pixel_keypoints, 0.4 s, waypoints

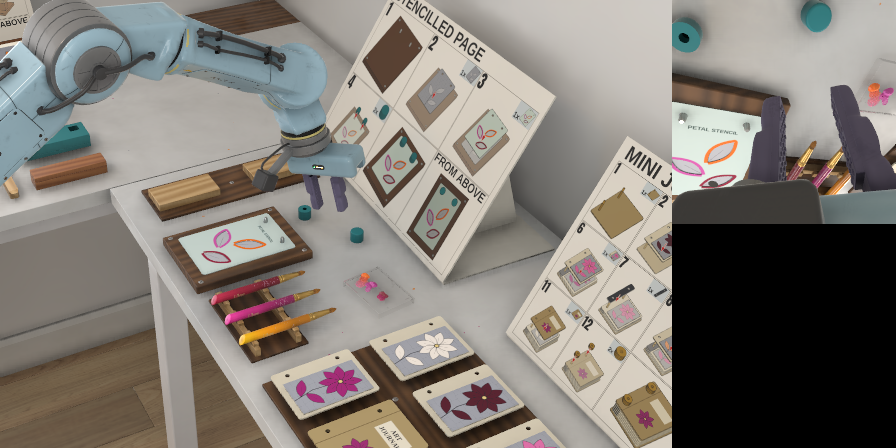R -23 -35 1534, 19 83 52, 88 9 -47, 29. Camera 935, 2 -81 -58

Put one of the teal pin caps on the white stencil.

R513374508496473511525488513
